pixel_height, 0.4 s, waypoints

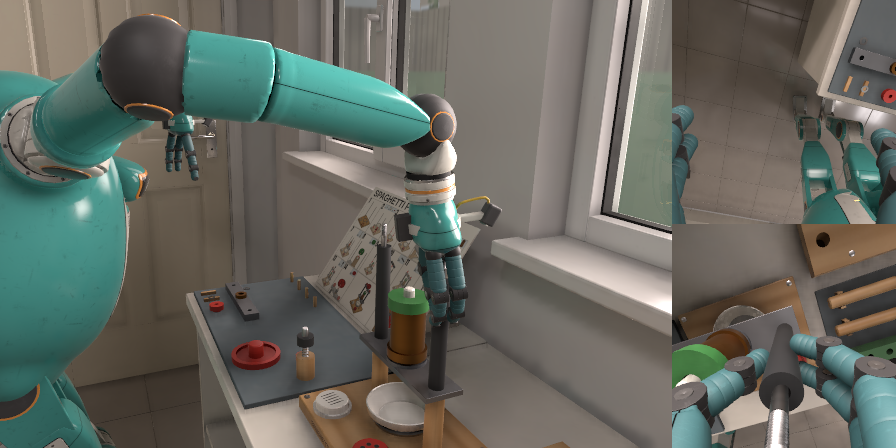R 135 290 648, 14 99 3, 14 1 -99, 14, tips 0 -18 146, 12 13 147, -12 13 146. L -374 235 1345, 0 100 0, 57 0 -82, 126, tips 0 75 145, 12 -74 147, -12 -74 147. Base. Camera 521, 0 27 96, 100 -1 0

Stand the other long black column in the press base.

R441295250500500500513t500492499i500510499m500510500 L183169287500500500500 B500500500
